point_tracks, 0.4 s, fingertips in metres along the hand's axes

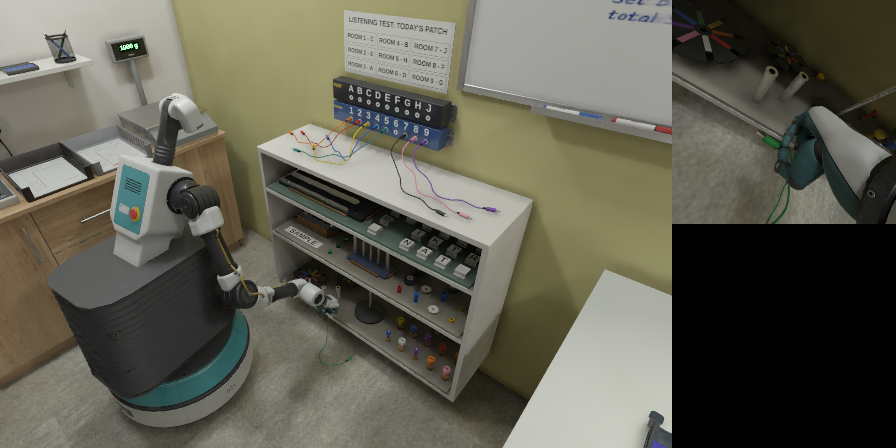R -46 389 1789, -8 82 57, 70 -36 62, 0, tips 17 36 107, 19 52 108, 7 44 66, -10 42 59, -22 41 53. Base. Camera 1549, -3 -81 -58
0: (326.2, 293.3, 1.721)
1: (322.6, 314.7, 1.783)
2: (325.9, 312.4, 1.795)
3 thumb: (0.017, 0.036, 0.107)
4 index: (0.019, 0.052, 0.108)
5 middle: (0.007, 0.044, 0.066)
6 ring: (-0.010, 0.042, 0.059)
7 little: (-0.022, 0.041, 0.053)
base: (0.000, 0.000, 0.000)

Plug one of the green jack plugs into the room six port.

0: (329.4, 290.6, 1.733)
1: (326.1, 312.0, 1.795)
2: (329.4, 309.7, 1.807)
3 thumb: (0.018, 0.039, 0.106)
4 index: (0.020, 0.049, 0.106)
6 ring: (-0.011, 0.042, 0.058)
